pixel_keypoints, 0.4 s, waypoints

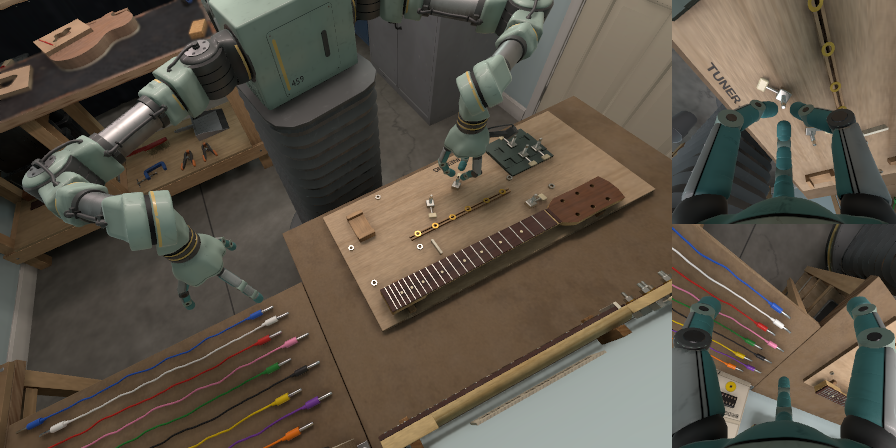R -225 117 652, 17 52 84, 83 -53 16, 142, tips 0 -82 147, 71 41 147, -71 41 147. L 310 -133 803, 16 51 84, 48 70 -52, 17, tips 0 17 146, 15 -8 147, -14 -8 147. Base. Camera 739, -16 -52 -84

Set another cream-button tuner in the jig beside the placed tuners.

R358546500 L628382536627440530615424534t500500500i500499500m500500500 B500500500
